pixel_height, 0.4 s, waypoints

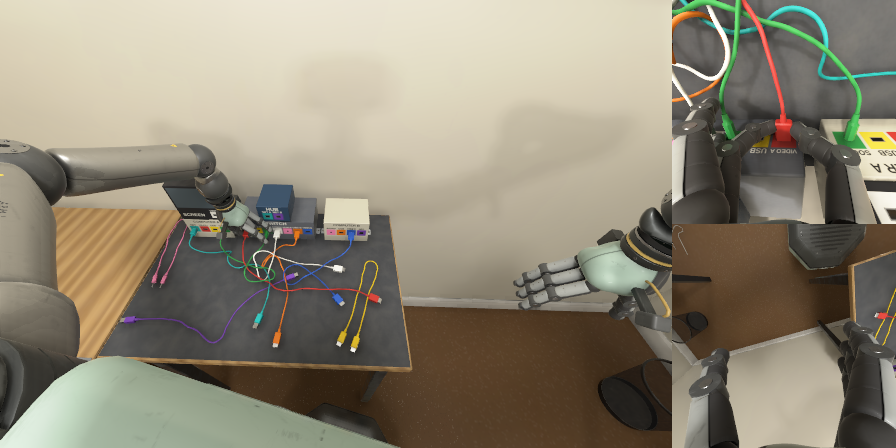R 414 425 196, 0 100 0, -97 0 26, 126, tips 0 -75 145, 23 74 147, 0 74 147, -23 74 147. L -302 646 538, 7 99 11, -99 5 16, 13, tips 0 15 143, 23 -78 145, 0 -15 146, -23 -78 145. Base. Camera 701, 0 74 67, 100 0 0

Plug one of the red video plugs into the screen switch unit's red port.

R569300275500500500500i500500500m500500500r500500500 L244233055502500499487t500469482i500500500m500546466r500500500 B500500500
